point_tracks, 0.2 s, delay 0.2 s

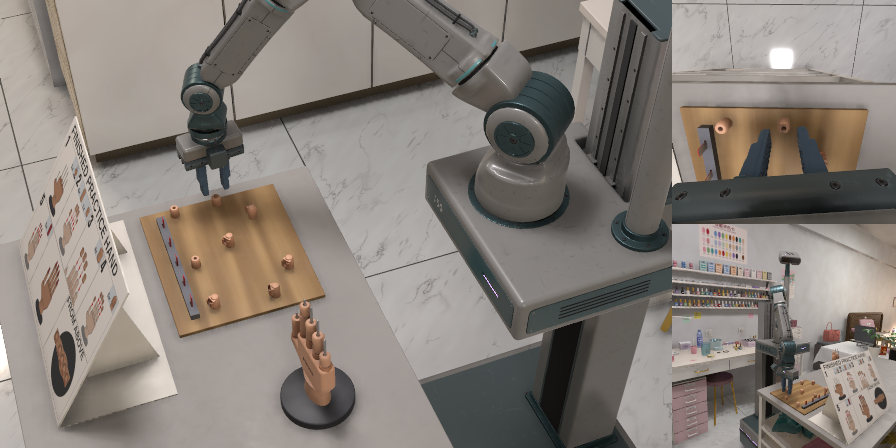R -223 -72 2060, 1 71 71, 90 -31 30, 29. Base. Camera 1470, -1 -70 -71
0: (207.8, 133.9, 1.975)
1: (201.1, 187.8, 2.052)
2: (226.0, 179.7, 2.067)
base: (0.000, 0.000, 0.000)

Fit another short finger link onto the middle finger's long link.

0: (209.2, 147.0, 1.996)
1: (202.5, 199.8, 2.073)
2: (227.1, 191.7, 2.088)
